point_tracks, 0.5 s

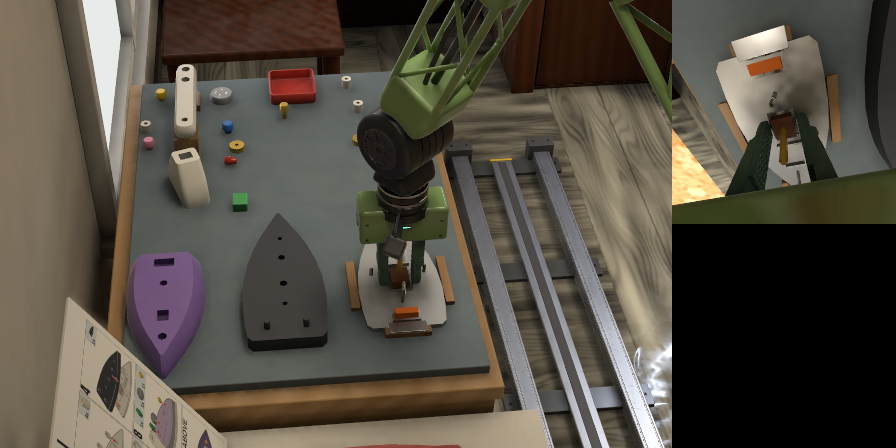R 84 75 1490, 1 76 65, -100 7 -7, 33. Base. Camera 1054, 0 -76 -65
0: (401.0, 210.0, 1.412)
1: (417.5, 277.4, 1.492)
2: (378.5, 280.1, 1.489)
base: (0.000, 0.000, 0.000)

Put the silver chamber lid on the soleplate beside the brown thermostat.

0: (404.7, 158.1, 1.416)
1: (425.0, 227.8, 1.496)
2: (378.0, 230.9, 1.492)
